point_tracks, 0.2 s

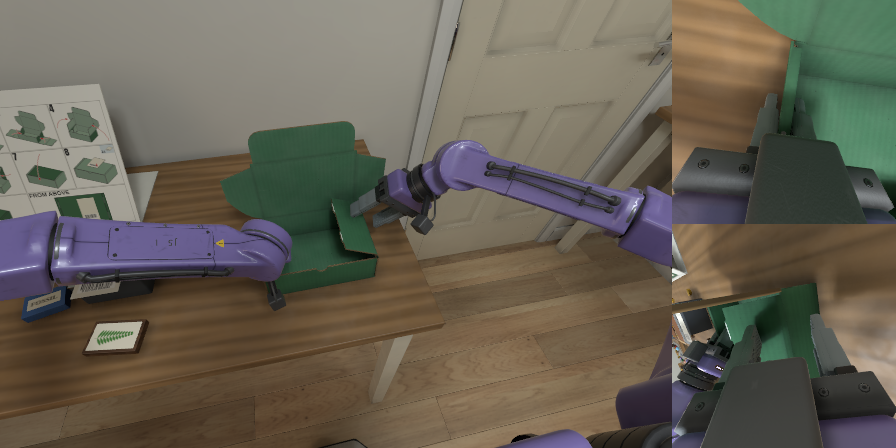R 65 -20 660, -66 37 65, 75 31 59, 57. L -150 57 669, -19 9 98, 98 -9 20, 16. Base. Camera 570, 0 -65 -76
0: (414.4, 187.8, 0.582)
1: (353.2, 207.2, 0.637)
2: (378.9, 219.4, 0.682)
10: (261.7, 250.1, 0.551)
11: (272.3, 249.5, 0.672)
12: (254.5, 251.3, 0.665)
base: (0.000, 0.000, 0.000)

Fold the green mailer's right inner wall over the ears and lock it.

0: (398.3, 197.5, 0.577)
1: (342.7, 216.1, 0.648)
2: (370.9, 224.3, 0.687)
10: (264.2, 254.6, 0.558)
11: (271.8, 251.4, 0.678)
12: (256.4, 253.0, 0.671)
